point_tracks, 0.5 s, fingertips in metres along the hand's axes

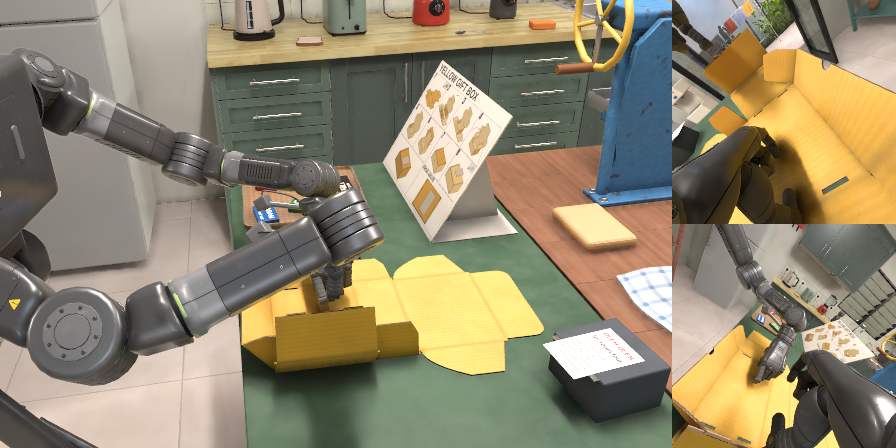R -7 74 932, 0 73 68, -4 -68 73, 28, tips 16 17 107, 16 77 108, 6 43 74, -10 40 66, -21 39 59. L -27 140 1160, 4 87 48, -16 -47 87, 28, tips 16 -17 107, 16 -76 108, 6 -44 74, -10 -40 66, -21 -39 59. Base. Camera 688, -3 -87 -49
0: (329.1, 213.3, 0.850)
1: (330.6, 286.0, 0.915)
2: (329.3, 261.6, 0.950)
3 thumb: (0.016, 0.017, 0.107)
4 index: (0.016, 0.077, 0.108)
5 middle: (0.006, 0.043, 0.074)
6 ring: (-0.010, 0.040, 0.066)
7 little: (-0.021, 0.039, 0.059)
10: (316.7, 243.4, 1.102)
11: (318.5, 292.3, 1.180)
12: (322.1, 307.4, 1.139)
13 thumb: (0.016, -0.017, 0.107)
14 index: (0.016, -0.076, 0.108)
15 middle: (0.006, -0.044, 0.074)
16 ring: (-0.010, -0.040, 0.066)
17 little: (-0.021, -0.039, 0.059)
base: (0.000, 0.000, 0.000)

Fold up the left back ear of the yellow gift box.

0: (329.8, 213.1, 0.850)
1: (332.1, 304.2, 0.890)
2: (329.1, 245.7, 0.975)
3 thumb: (0.015, -0.011, 0.123)
4 index: (0.024, 0.104, 0.125)
5 middle: (0.006, 0.103, 0.125)
10: (316.0, 248.8, 1.108)
11: (317.2, 295.9, 1.190)
12: (321.0, 313.0, 1.144)
13 thumb: (0.015, -0.014, 0.107)
14 index: (0.015, -0.082, 0.110)
17 little: (-0.021, -0.039, 0.060)
